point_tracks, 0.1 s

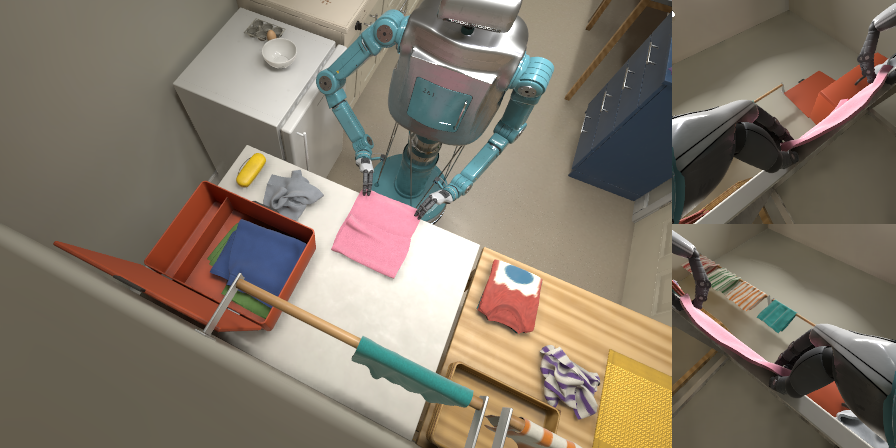R 120 -124 1458, -3 100 9, 0 9 -100, 12, tips 15 32 124, 21 58 126, 4 60 126. L 316 -35 1422, -67 71 19, 35 8 93, 11, tips 16 -34 124, 21 -59 126, 4 -61 126. Base. Camera 1278, 2 -41 -91
0: (367.1, 160.0, 1.447)
1: (365.5, 191.1, 1.474)
2: (366.1, 191.1, 1.442)
3: (0.015, 0.032, 0.124)
4: (0.021, 0.058, 0.126)
5: (0.004, 0.060, 0.126)
10: (441.2, 190.7, 1.398)
11: (418.8, 214.3, 1.436)
12: (417.6, 213.4, 1.407)
13: (0.016, -0.034, 0.124)
14: (0.021, -0.059, 0.126)
15: (0.004, -0.061, 0.126)
base: (0.000, 0.000, 0.000)

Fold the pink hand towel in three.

0: (367.2, 159.4, 1.446)
1: (365.7, 190.6, 1.466)
2: (366.1, 190.6, 1.446)
3: (0.015, 0.036, 0.124)
4: (0.021, 0.050, 0.125)
5: (0.004, 0.055, 0.125)
10: (441.5, 190.2, 1.397)
11: (418.9, 213.7, 1.430)
12: (418.2, 213.2, 1.411)
13: (0.016, -0.038, 0.125)
14: (0.021, -0.052, 0.126)
15: (0.004, -0.055, 0.125)
